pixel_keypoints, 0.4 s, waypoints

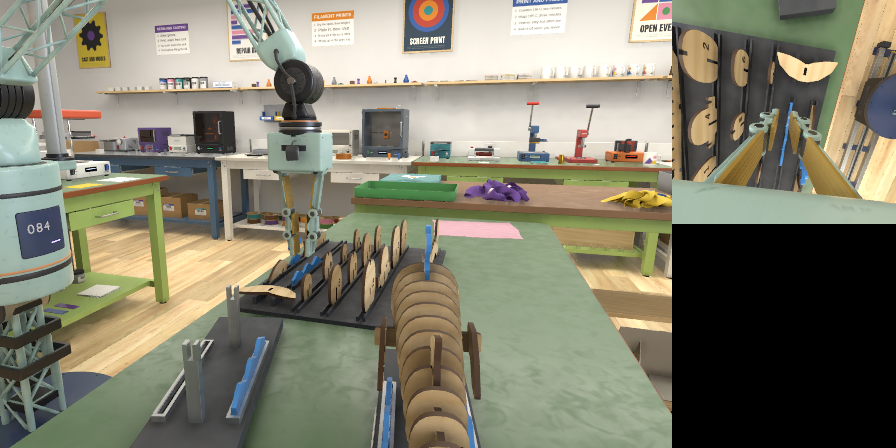R -74 44 989, 0 98 21, -96 -6 28, 22. Camera 363, 0 -98 -22

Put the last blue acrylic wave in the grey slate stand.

R470456568478533568462530568
